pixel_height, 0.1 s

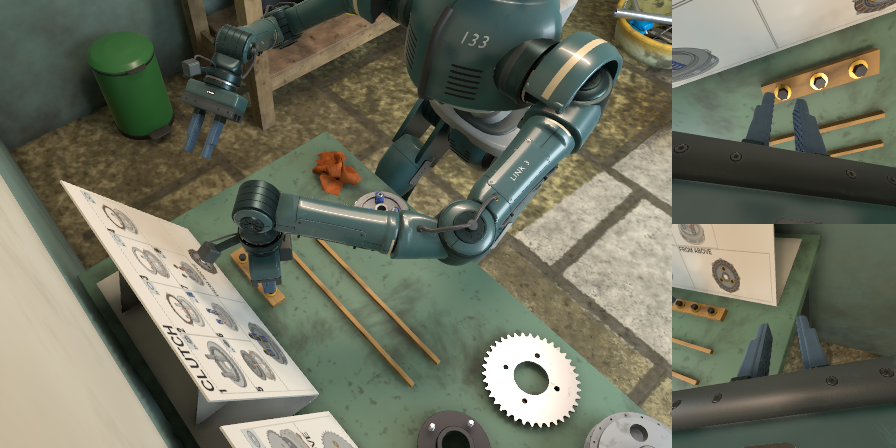R -262 771 729, -34 59 -73, -90 0 43, 28. L -116 835 480, -1 100 0, -14 0 99, 22. Base. Camera 889, 0 81 58, 100 0 0

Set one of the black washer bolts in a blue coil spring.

R197148118 L268281048500499500496 B500500500
